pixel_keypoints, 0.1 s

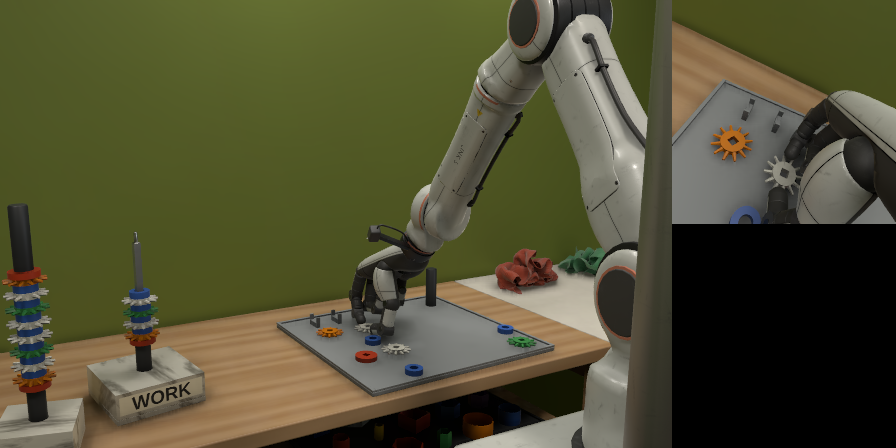R 61 206 1287, -18 98 10, -40 -17 90, 23, tips 24 34 155, 24 96 156, 9 61 100, -14 57 90, -30 56 81. Base. Camera 448, -1 -98 -19

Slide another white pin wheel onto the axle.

R542563499533656505528650494t500504499i500496500m500500497r500501496l501501497 B500500500
